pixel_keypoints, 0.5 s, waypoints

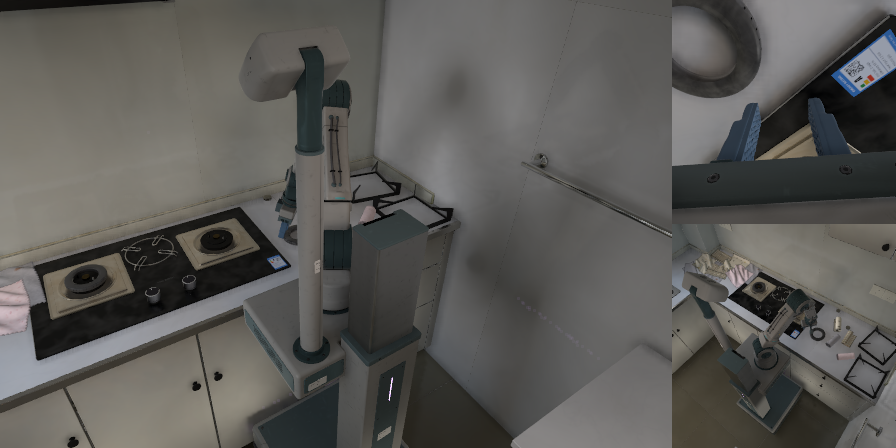R -182 22 1619, -28 77 57, -16 55 -82, 42. Base. Camera 996, 2 -83 -56

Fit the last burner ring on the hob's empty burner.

R470474520463507519460522519 B500500500
